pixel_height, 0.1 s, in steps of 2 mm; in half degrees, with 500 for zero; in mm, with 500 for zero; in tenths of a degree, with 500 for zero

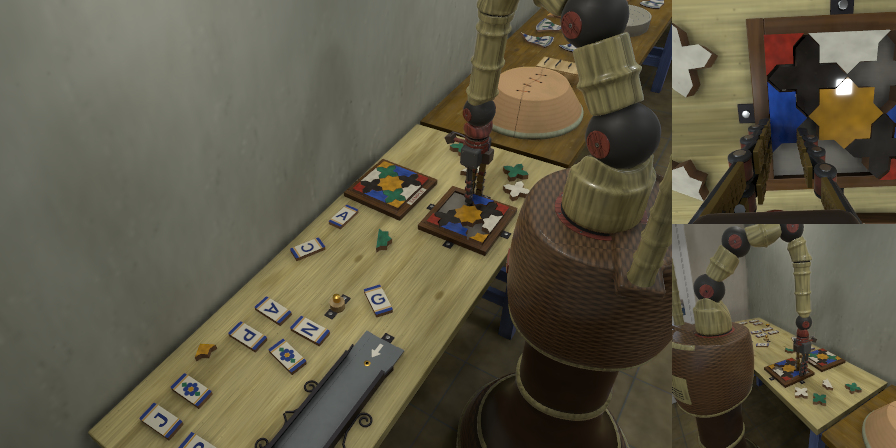R 309 1079 1300, 1 100 -1, -59 0 -81, 28. Base. Camera 1963, -6 67 74, 100 8 0

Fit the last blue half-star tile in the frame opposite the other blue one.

R471193441500500500494
